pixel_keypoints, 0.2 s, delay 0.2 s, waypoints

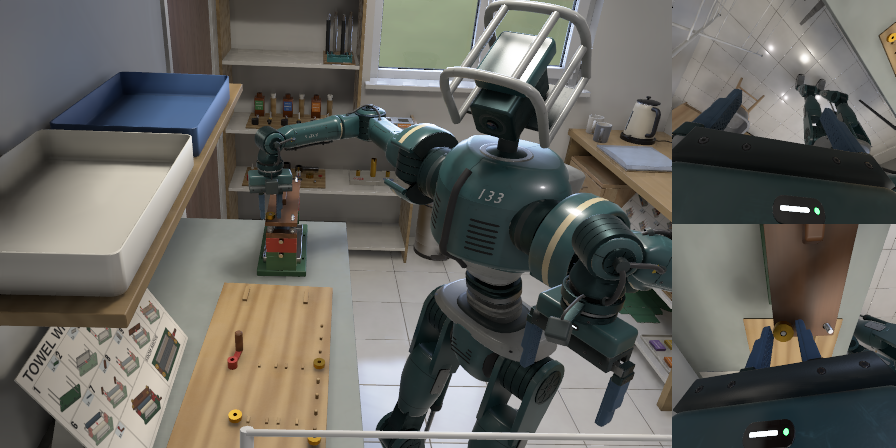R -177 -28 1520, -4 88 47, 98 -6 20, 32. L 300 211 738, -4 88 47, -53 -42 74, 110. Base. Camera 887, 4 -88 -47

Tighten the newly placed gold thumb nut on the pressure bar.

R434422500430488491438478508 L748627500 B500500500
